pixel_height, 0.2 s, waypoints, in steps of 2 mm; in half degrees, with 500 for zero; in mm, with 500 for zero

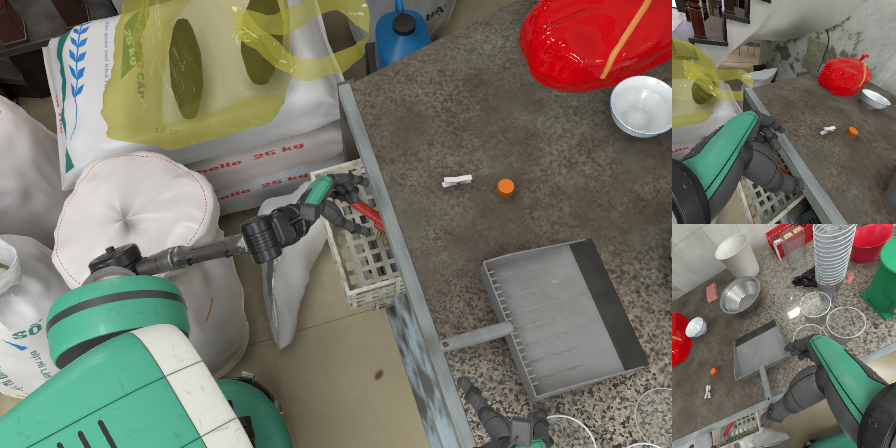R 168 964 146, -7 62 78, 86 44 -27, 96, tips 15 -12 123, 21 106 124, 4 106 125, -13 107 122, -28 104 102. L -16 1173 522, 77 63 0, 0 -1 -100, 62, tips 15 -1 125, 19 -94 126, 4 -63 114, -12 -67 116, -26 -76 110. Camera 2001, -5 92 38, 100 5 0

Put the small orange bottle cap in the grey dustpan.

R502399519 L360205414500500500508t500514498i497490498m502520464r502527455l506538457
